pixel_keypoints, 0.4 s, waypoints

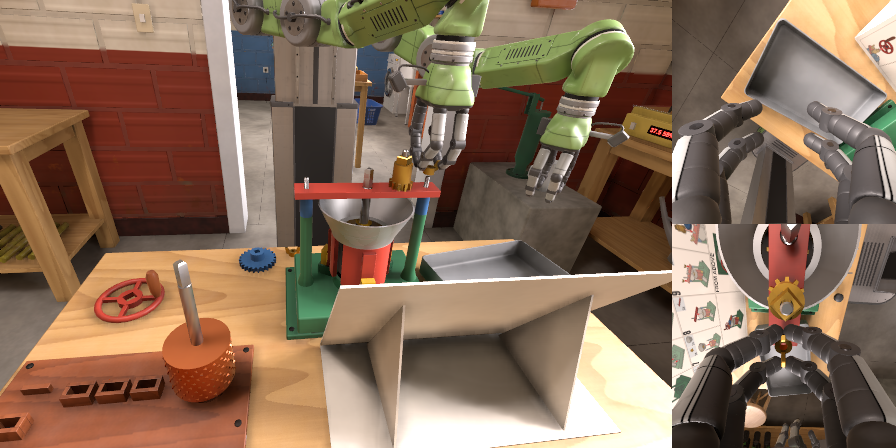R 160 -108 577, -5 86 50, -21 -50 84, 0, tips 19 -8 146, 18 7 146, -18 7 146, -18 -9 147. L 429 -72 701, -5 86 51, -67 35 -66, 43, tips 18 30 147, 18 -29 146, -18 -29 146, -18 29 147. Base. Camera 490, 5 -86 -50

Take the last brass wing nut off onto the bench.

R609287497597405493590396501t500508496i500487494m500486493r500514493 L729359500702452503710441497t500500500i500500500m500500500 B500500500
